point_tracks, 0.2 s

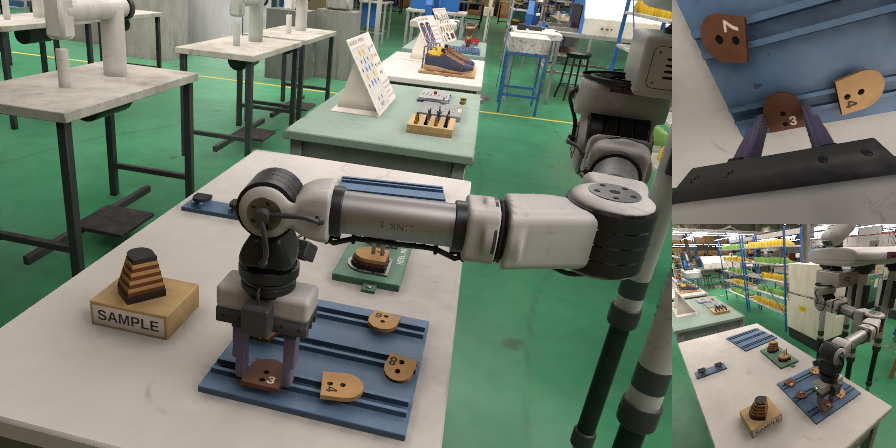R -88 181 742, -8 92 39, 97 16 -18, 49. Base. Camera 494, 8 -92 -39
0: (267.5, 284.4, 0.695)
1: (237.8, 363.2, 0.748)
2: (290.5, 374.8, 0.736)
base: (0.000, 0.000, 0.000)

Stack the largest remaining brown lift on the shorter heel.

0: (268.3, 274.2, 0.690)
1: (241.6, 355.0, 0.743)
2: (288.2, 364.9, 0.732)
